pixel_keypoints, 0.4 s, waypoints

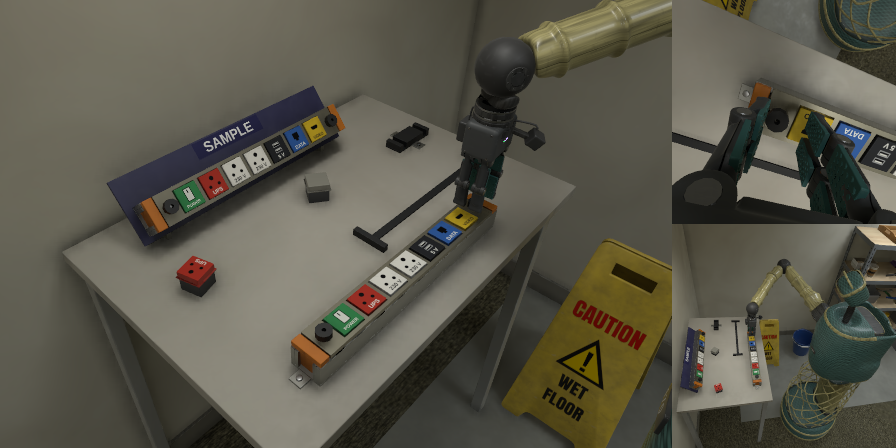R 246 -56 964, -2 77 64, -61 50 -61, 40. Base. Camera 1523, 2 -76 -65

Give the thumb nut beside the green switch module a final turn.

R631378451617454461621486449 B500500500
